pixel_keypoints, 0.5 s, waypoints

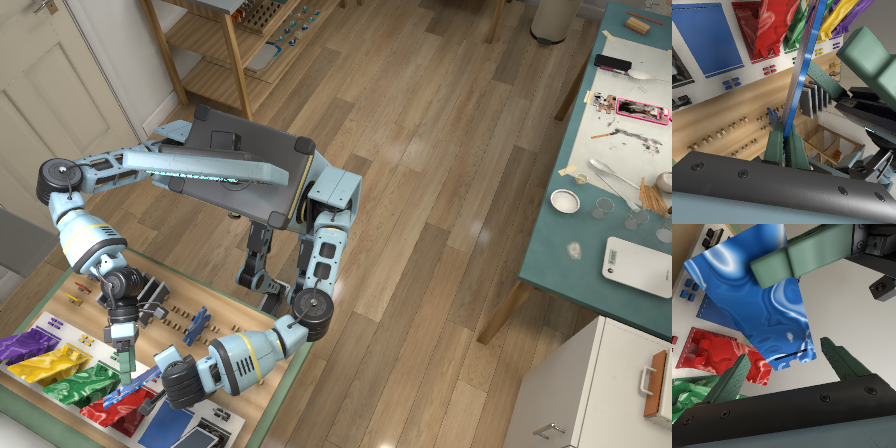R -481 346 1142, 7 100 -1, 30 -3 -95, 98. L -389 330 1163, -42 5 91, -44 -88 -16, 5. Base. Camera 1417, -1 -51 -86

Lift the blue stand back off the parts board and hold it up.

R290663500295731498297749503 L342723500334702500337711499 B499500500
